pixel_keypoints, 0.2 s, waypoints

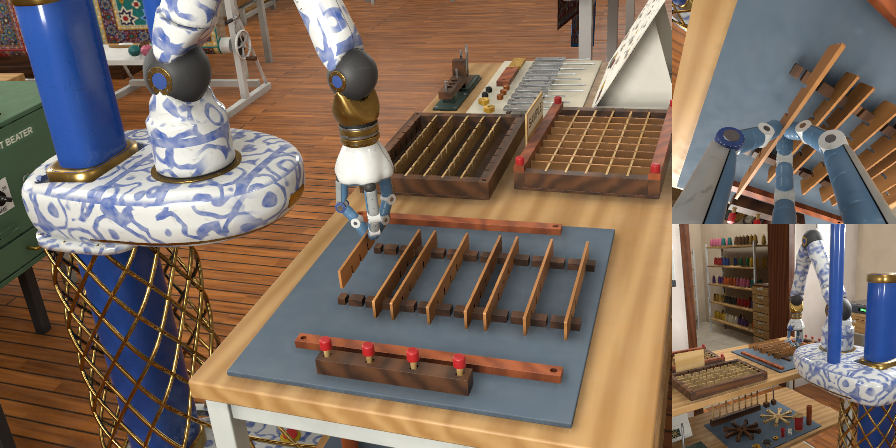R 56 9 1320, 13 90 43, 93 5 -37, 0, tips 0 -10 146, 5 4 145, -5 4 146. Base. Camera 671, -12 -89 -44

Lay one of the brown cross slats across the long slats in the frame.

R537370506537476506553476506t500516491i482489487m518489486
